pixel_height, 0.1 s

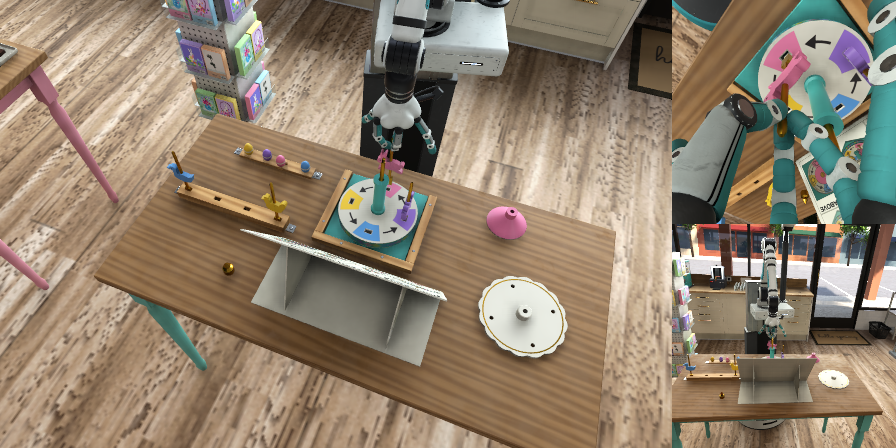R 132 847 797, 1 100 2, -54 2 -84, 3, tips 0 -9 146, 90 -29 145, 6 7 147, -6 8 146, -95 -31 143. Base. Camera 1061, 0 83 55, 100 1 0

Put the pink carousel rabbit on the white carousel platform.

R391143209500503500497t500511494i500500500m494492494r506492494l495498497
